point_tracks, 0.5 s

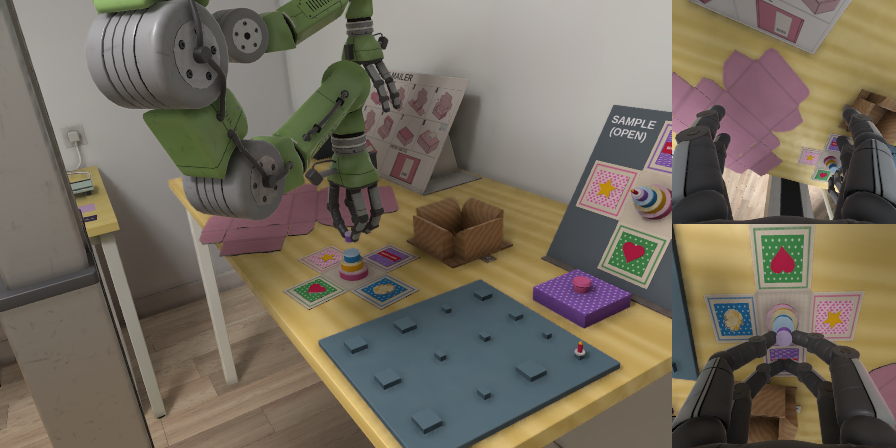R 39 10 961, 10 91 39, -59 -26 76, 12, tips 18 -14 146, 18 15 146, -18 5 145, -18 -5 145. L 68 -279 1210, 10 91 39, 72 21 -66, 126, tips 18 74 147, 18 -74 147, -18 -74 147, -18 74 147. Base. Camera 476, -10 -91 -39
0: (350.4, 165.7, 0.914)
1: (362.0, 230.7, 0.949)
2: (351.1, 226.0, 0.974)
3: (0.018, -0.014, 0.146)
4: (0.018, 0.015, 0.146)
5: (-0.018, 0.005, 0.145)
6: (-0.018, -0.005, 0.145)
10: (360.3, 47.7, 1.163)
11: (389.7, 103.7, 1.162)
12: (341.5, 100.4, 1.259)
13: (0.018, 0.074, 0.147)
14: (0.018, -0.074, 0.147)
15: (-0.018, -0.074, 0.147)
16: (-0.018, 0.074, 0.147)
base: (0.000, 0.000, 0.000)

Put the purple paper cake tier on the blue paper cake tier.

0: (350.9, 173.7, 0.919)
1: (360.3, 237.2, 0.958)
2: (353.5, 234.2, 0.973)
3: (0.018, -0.001, 0.141)
4: (0.018, -0.004, 0.138)
5: (-0.018, -0.012, 0.137)
6: (-0.018, 0.011, 0.137)
10: (360.4, 47.7, 1.163)
11: (389.7, 103.8, 1.162)
12: (341.5, 100.4, 1.259)
